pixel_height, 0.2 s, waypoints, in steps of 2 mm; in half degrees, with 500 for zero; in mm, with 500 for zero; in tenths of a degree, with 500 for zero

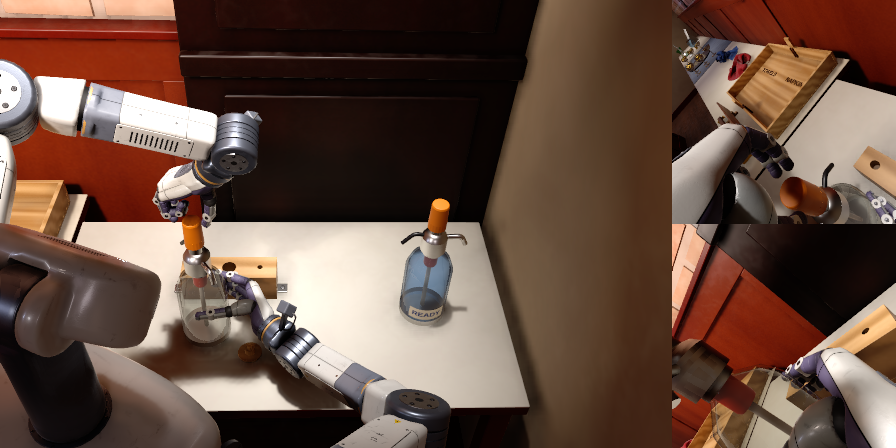R -212 1013 863, -99 0 11, 11 0 99, 89, tips 15 -8 124, 21 97 127, 4 96 126, -12 96 123, -28 104 102. L -224 806 861, 0 100 0, 95 0 -31, 41, tips 15 -19 124, 24 -76 125, 7 -76 125, -10 -40 66, -21 -39 59. Base. Camera 1884, 2 69 73, 100 -4 0

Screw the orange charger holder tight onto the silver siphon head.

R208293436500500500485t500527503i500495501m501485500r500495501l500500500 L192222532500501500490t500495500i500505500m500505500r500500500l500500499 B500500500
